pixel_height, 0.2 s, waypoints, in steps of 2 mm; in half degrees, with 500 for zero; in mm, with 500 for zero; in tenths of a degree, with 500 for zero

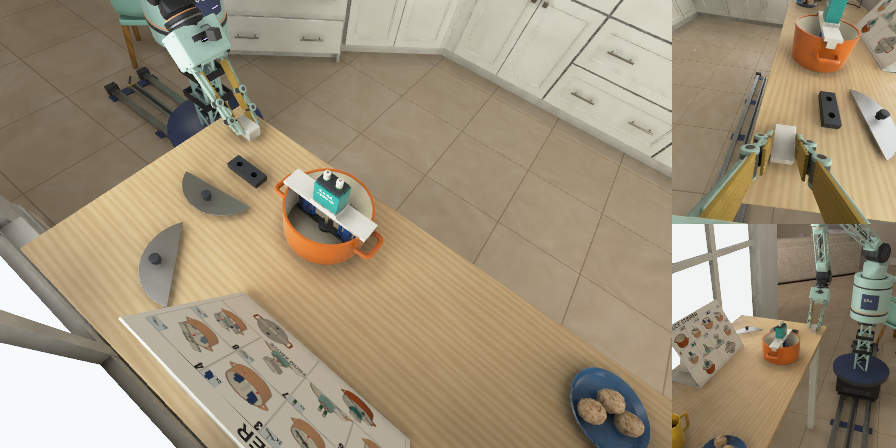R -177 645 675, 48 79 -38, -62 0 -79, 39. Base. Camera 1539, 10 86 50, 99 -12 0

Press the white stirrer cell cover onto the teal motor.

R243119451500500500461
